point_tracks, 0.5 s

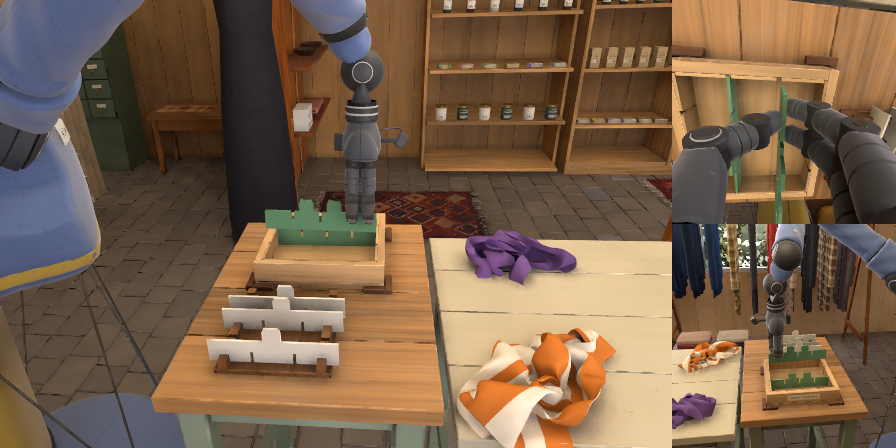R 48 -22 1004, 1 93 35, -9 35 -93, 0, tips 0 -11 176, 15 9 178, -15 9 177. Camera 549, -3 -90 -44
0: (360.3, 150.3, 0.961)
1: (359.8, 209.7, 1.013)
2: (359.4, 213.2, 0.994)
3: (0.000, -0.011, 0.176)
4: (0.015, 0.009, 0.178)
5: (-0.015, 0.009, 0.177)

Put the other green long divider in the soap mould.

0: (360.8, 159.9, 0.970)
1: (360.5, 218.0, 1.023)
2: (360.1, 221.7, 1.005)
3: (0.000, 0.010, 0.165)
4: (0.015, -0.009, 0.170)
5: (-0.015, -0.008, 0.169)
